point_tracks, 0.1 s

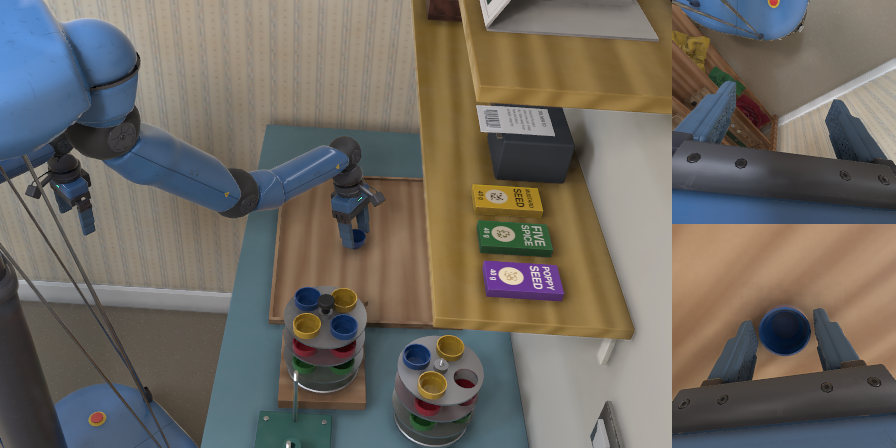R 47 26 1819, 13 82 56, -54 53 -65, 59. L -603 -15 1781, -4 75 66, -70 -49 52, 94. Base. Camera 2085, 5 -76 -65
0: (348.9, 191.3, 1.752)
1: (363.5, 225.1, 1.844)
2: (346.1, 243.0, 1.793)
10: (65.9, 175.6, 1.702)
11: (63.2, 204.9, 1.810)
12: (88.7, 228.7, 1.751)
base: (0.000, 0.000, 0.000)

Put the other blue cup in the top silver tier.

0: (349.1, 191.4, 1.752)
1: (361.8, 227.1, 1.839)
2: (348.1, 241.1, 1.798)
10: (65.8, 175.6, 1.702)
11: (63.2, 204.9, 1.810)
12: (88.7, 228.7, 1.751)
